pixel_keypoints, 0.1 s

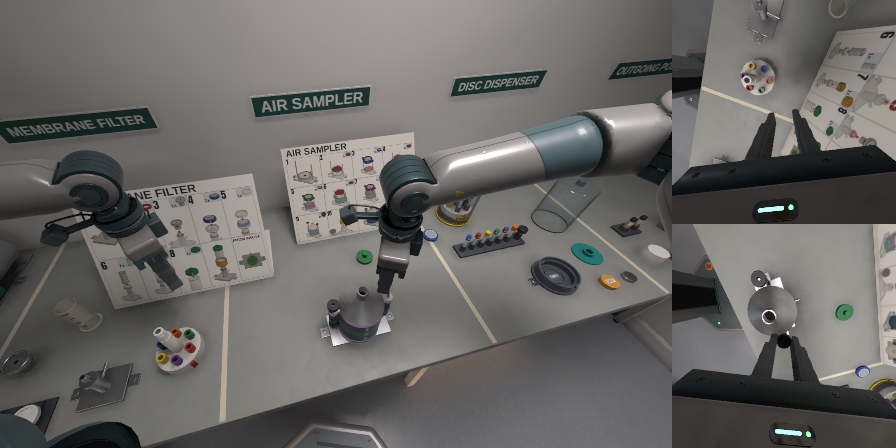R 105 123 570, 0 69 73, 23 -71 67, 25. L -357 116 575, 0 69 72, -69 -52 49, 31. Base. Camera 676, 0 -69 -73

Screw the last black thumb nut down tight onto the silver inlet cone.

R559535500550596508552577493 L306525500 B500500500
